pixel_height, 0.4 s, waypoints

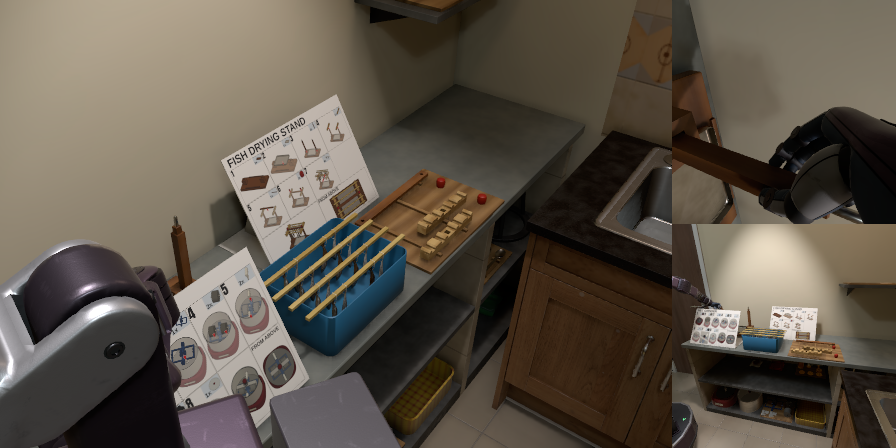R -486 875 882, 44 68 59, -84 9 53, 15, tips 14 24 104, 20 53 105, 5 51 105, -9 36 47, -18 35 43. Base. Camera 1079, 0 60 80, 100 -1 0

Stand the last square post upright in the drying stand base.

R057320202500500500513t500493500i499507500m500508500r500500500l500500501 B500500500
